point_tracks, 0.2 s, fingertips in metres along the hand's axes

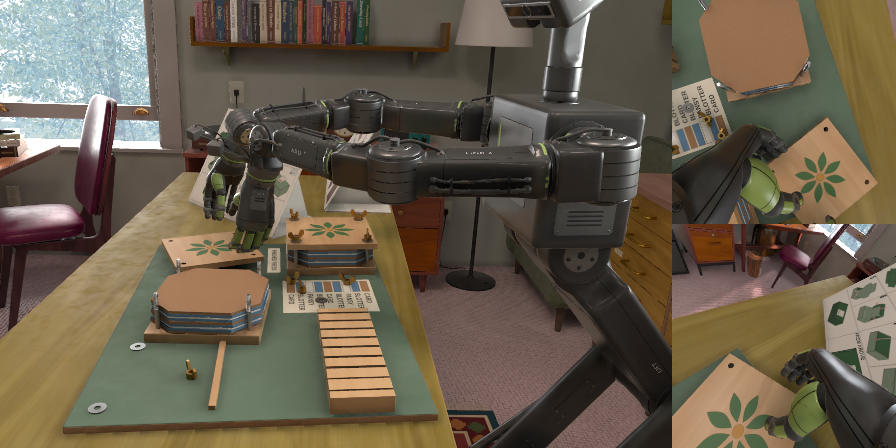R -281 -23 1419, -10 100 1, -45 -5 89, 61, tips 15 9 125, 21 85 125, 4 84 126, -13 85 122, -28 87 109. L -213 9 1275, -45 37 82, -10 -93 36, 60, tips 15 -10 125, 21 -84 125, 4 -84 125, -12 -85 122, -27 -87 109. Base. Camera 508, 2 -95 -31
0: (218.6, 161.6, 1.418)
1: (218.6, 213.9, 1.383)
2: (209.1, 212.6, 1.455)
3 thumb: (0.015, 0.009, 0.125)
4 index: (0.021, 0.085, 0.125)
5 middle: (0.004, 0.084, 0.126)
6 ring: (-0.013, 0.085, 0.122)
7 little: (-0.028, 0.087, 0.109)
10: (252.1, 204.5, 1.177)
11: (231.9, 209.6, 1.289)
12: (233.5, 245.2, 1.260)
13 thumb: (0.015, -0.010, 0.125)
14 index: (0.021, -0.084, 0.125)
15 middle: (0.004, -0.084, 0.125)
16 ring: (-0.012, -0.085, 0.122)
17 little: (-0.027, -0.087, 0.109)
base: (0.000, 0.000, 0.000)

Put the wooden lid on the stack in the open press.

0: (220.2, 170.3, 1.425)
1: (219.7, 222.5, 1.390)
2: (210.4, 220.8, 1.462)
10: (254.0, 214.7, 1.190)
11: (233.9, 218.9, 1.302)
12: (235.5, 254.2, 1.273)
13 thumb: (0.015, -0.009, 0.125)
16 ring: (-0.012, -0.084, 0.122)
